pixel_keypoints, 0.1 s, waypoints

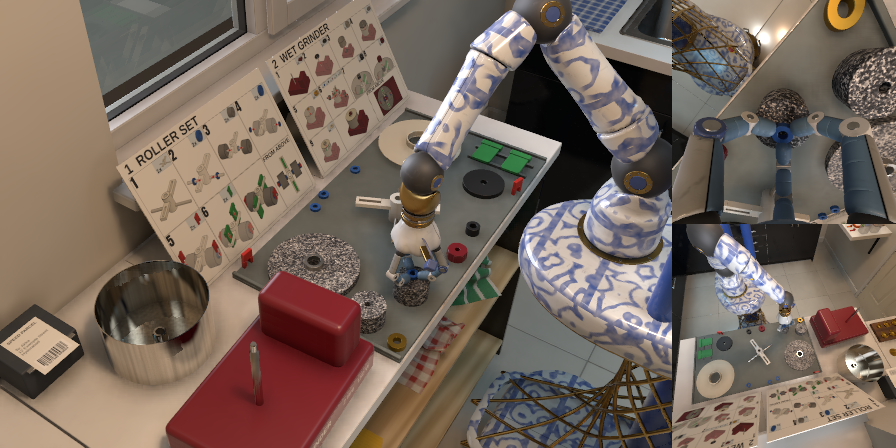R 146 101 1438, 0 75 66, -95 -21 23, 19, tips 0 -19 132, 15 8 133, -15 8 132. Base. Camera 1961, 1 -74 -67

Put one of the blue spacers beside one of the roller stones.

R579511502580581503567576501t500502499i496499497m504497498 B500500500
